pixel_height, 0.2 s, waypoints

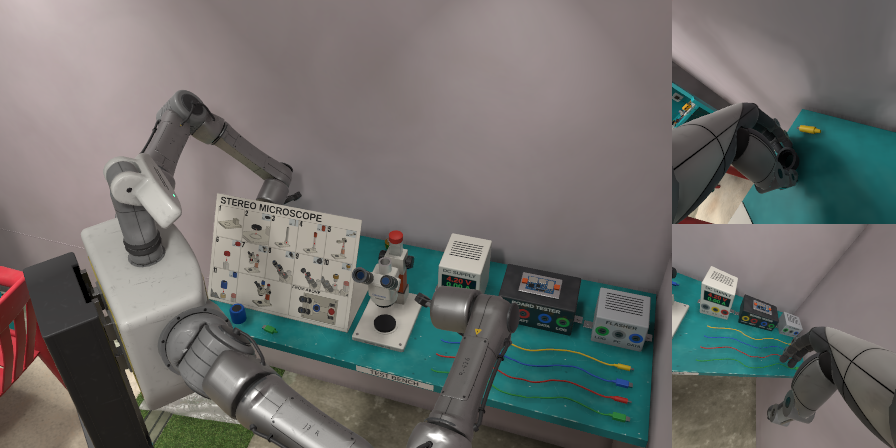R 221 1073 919, -1 100 0, 78 1 63, 69, tips 12 8 134, 26 94 136, 7 94 135, -11 44 71. L -308 1342 1657, 1 100 0, 62 0 -78, 33, tips 14 -23 134, 25 -71 136, 7 -73 136, -11 -44 71. Base. Camera 1362, -4 62 78, 100 7 0

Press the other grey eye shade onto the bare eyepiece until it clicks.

R482350289500500500501t500500500i500500500m500500500r500500500 L264232020500500500484t501488497i500503498m500506498r500500498 B500500500
